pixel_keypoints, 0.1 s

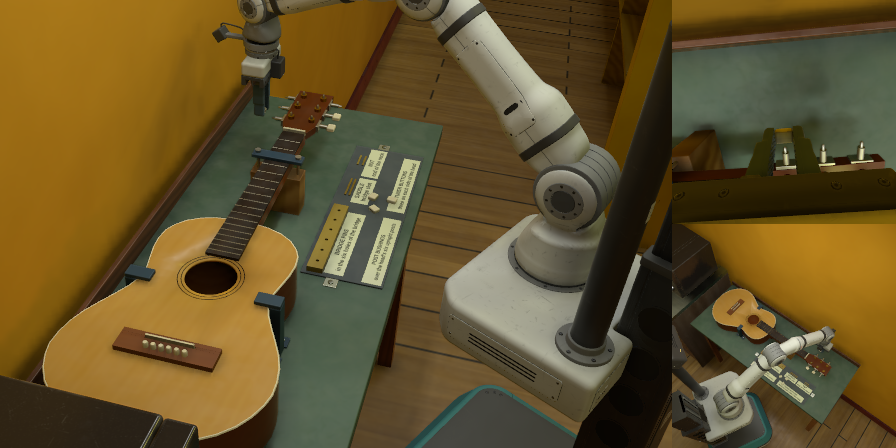R -153 -241 1648, -5 79 61, 24 -58 78, 19. Base. Camera 940, 5 -79 -61

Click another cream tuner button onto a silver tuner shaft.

R425245501423328505427321496
